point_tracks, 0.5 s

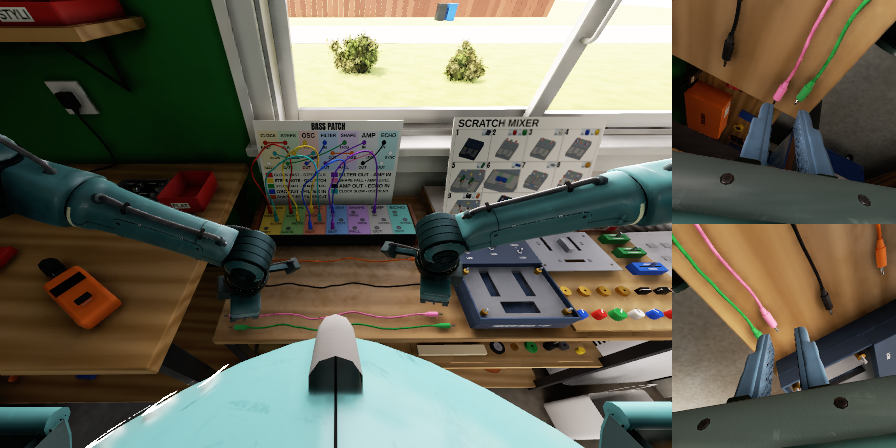R 208 146 504, 26 60 76, 23 -80 55, 21. L -202 170 493, -36 59 72, 23 81 -55, 21. Base. Head 0 46. Camera 559, 0 -70 -72
0: (434.3, 264.4, 0.413)
1: (430.4, 299.2, 0.493)
2: (430.5, 281.0, 0.516)
10: (245.1, 279.5, 0.406)
11: (240.4, 312.8, 0.481)
12: (240.3, 293.5, 0.504)
base: (0.000, 0.000, 0.000)
head: (-0.001, 0.802)

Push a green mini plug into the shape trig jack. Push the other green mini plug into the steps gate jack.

0: (434.9, 292.0, 0.420)
1: (451.3, 324.6, 0.481)
2: (446.2, 305.0, 0.508)
10: (256.6, 299.0, 0.434)
11: (233.4, 329.9, 0.490)
12: (238.2, 310.7, 0.518)
head: (-0.001, 0.800)
